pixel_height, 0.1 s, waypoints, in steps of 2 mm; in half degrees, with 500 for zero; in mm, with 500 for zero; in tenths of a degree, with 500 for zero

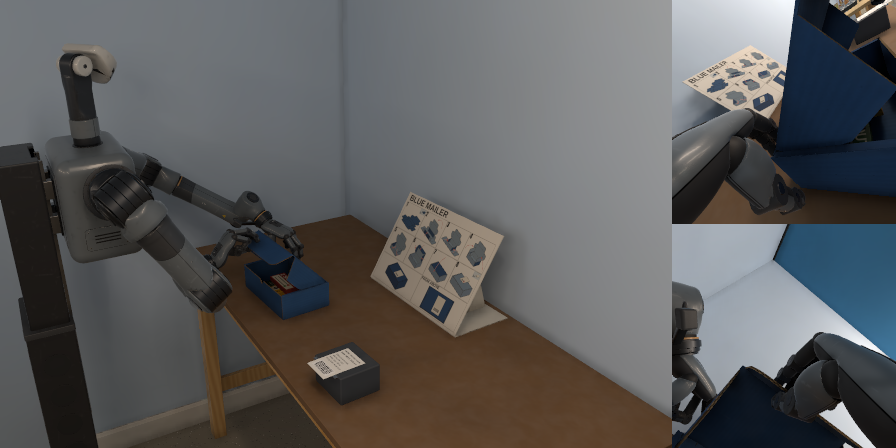R -263 783 1784, 84 22 49, 19 -97 12, 6, tips 16 35 124, 24 58 127, 6 58 124, -14 43 56. L -179 903 1918, 21 96 -17, -88 26 39, 56, tips 16 -11 124, 27 -84 125, 6 -83 125, -13 -40 67. Base. Camera 1759, -1 38 93, 100 2 0

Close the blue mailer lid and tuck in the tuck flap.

R254245481499500502515t501490499i501512498m500510500r500499505 L285258428500501500499t500500500i500502500m500500500r500500499 B500500500
